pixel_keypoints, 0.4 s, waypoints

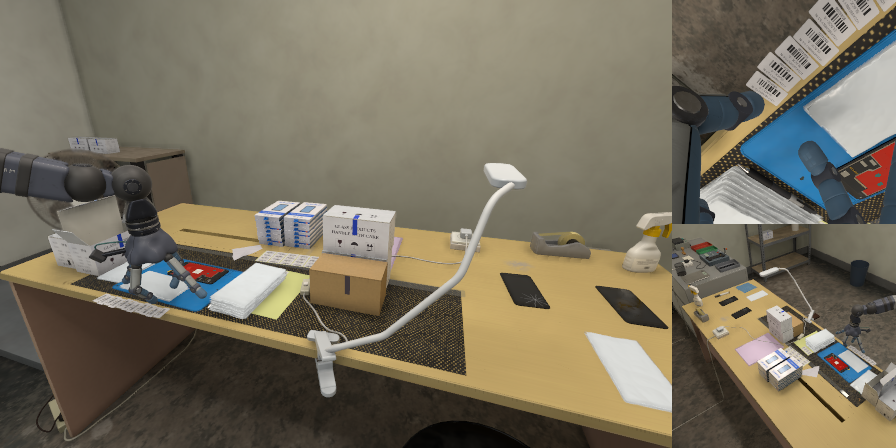R -392 151 724, 4 92 39, 31 -38 87, 42, tips 0 -30 145, 110 0 134, 0 28 145, -110 0 134. Base. Camera 445, 0 -93 -36

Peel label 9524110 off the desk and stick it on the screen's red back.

R313528495315612490339586499t500498501i505500496m500505502r494500495 B500500500
